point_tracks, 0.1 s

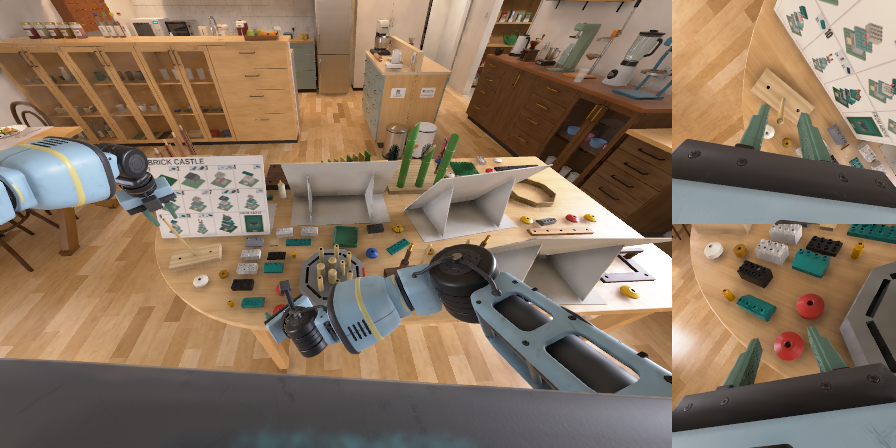R -160 237 635, -50 10 86, 74 -48 48, 60. L -511 -18 672, -13 60 79, 73 -48 48, 38. Base. Head 3 45. Camera 671, 0 -70 -71
0: (292.7, 318.5, 0.532)
1: (265.9, 316.7, 0.616)
2: (290.1, 298.1, 0.654)
10: (141.8, 187.9, 0.578)
11: (174.3, 212.6, 0.686)
12: (153.0, 221.6, 0.658)
base: (0.000, 0.000, 0.000)
head: (0.051, 0.791)

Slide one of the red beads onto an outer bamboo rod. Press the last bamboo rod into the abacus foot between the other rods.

0: (293.5, 320.6, 0.554)
1: (267.5, 318.5, 0.638)
2: (290.9, 300.4, 0.676)
10: (150.5, 197.3, 0.600)
11: (180.6, 219.6, 0.709)
12: (160.3, 228.6, 0.681)
head: (0.052, 0.788)
